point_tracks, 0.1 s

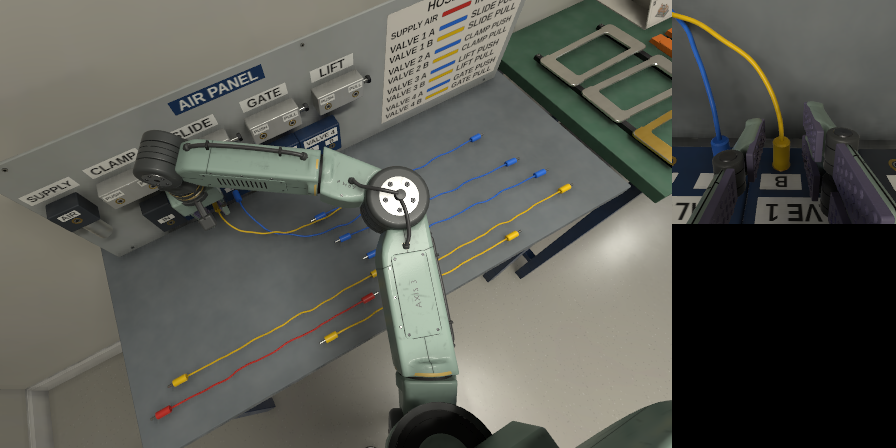R -269 -25 751, -1 30 95, -87 46 -15, 28. Base. Camera 753, -8 -44 -89
0: (193.5, 190.8, 0.636)
1: (224.6, 206.8, 0.755)
2: (204.8, 216.5, 0.747)
base: (0.000, 0.000, 0.000)

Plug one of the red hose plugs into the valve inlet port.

0: (187.7, 203.6, 0.605)
1: (220.1, 218.5, 0.724)
2: (200.2, 230.5, 0.714)
